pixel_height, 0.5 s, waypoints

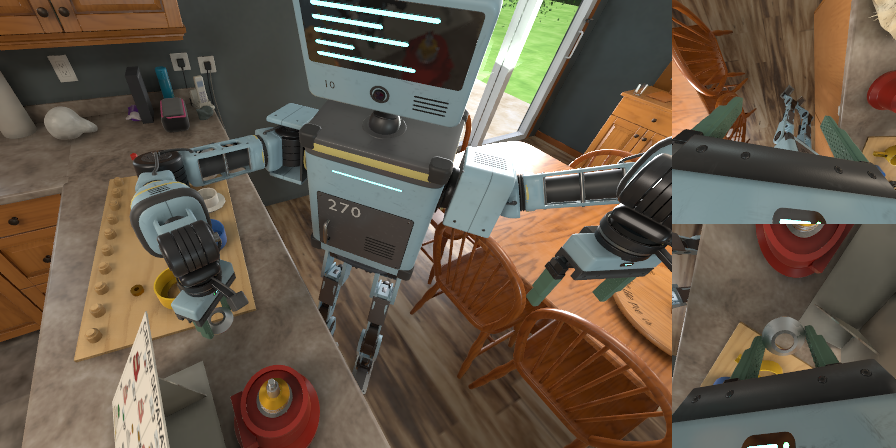R -201 580 322, 1 100 0, -31 0 -95, 57. L 403 409 288, 0 100 0, -99 0 -10, 110. Base. Camera 797, 4 69 72, 100 -6 0

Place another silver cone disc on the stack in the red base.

R269375220499472500495 L569294388500500500500 B500500500
